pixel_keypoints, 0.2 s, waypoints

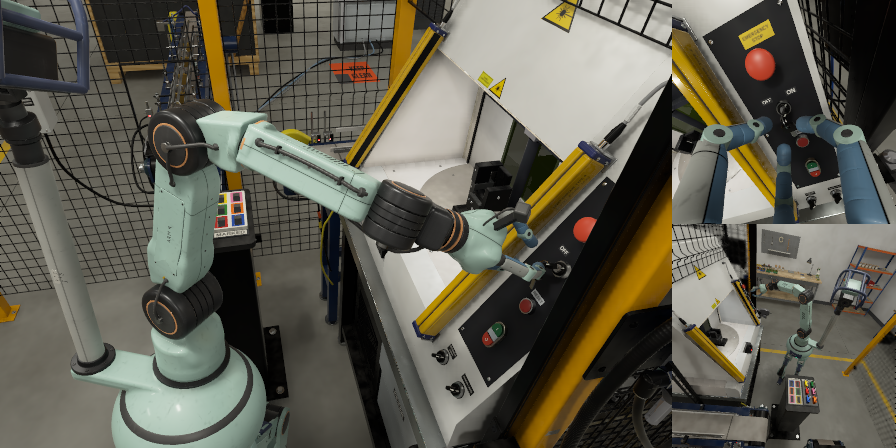R 296 52 699, 86 25 44, -26 96 -5, 33, tips 0 -24 146, 21 12 146, -21 12 146. Base. Camera 929, 2 -77 -64

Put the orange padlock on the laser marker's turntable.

R617550531676555528669594528t500504500i496498500m504498500 B500500500
